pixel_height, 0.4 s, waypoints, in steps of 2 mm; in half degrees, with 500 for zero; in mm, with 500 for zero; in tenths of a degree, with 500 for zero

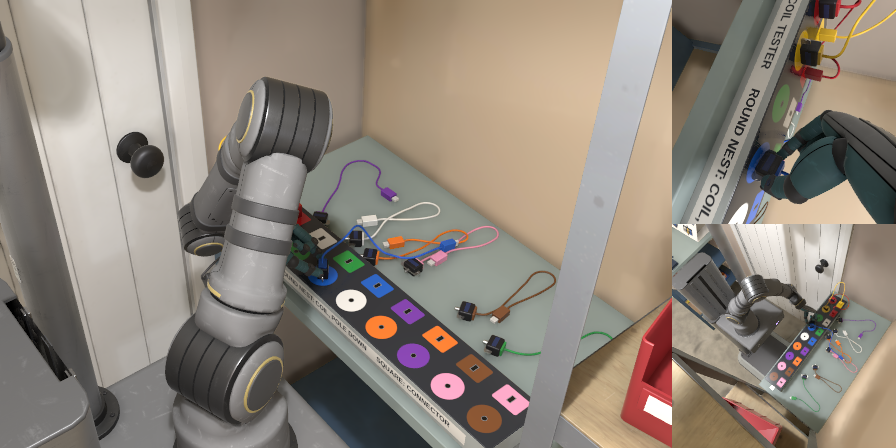R -18 917 988, 76 62 -16, 15 7 99, 12, tips 13 22 104, 12 55 106, 6 38 53. Base. Camera 1838, 1 65 76, 100 -1 0

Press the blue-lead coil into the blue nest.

R319263460502500539488t500504499i501495499m500499503 B500500500
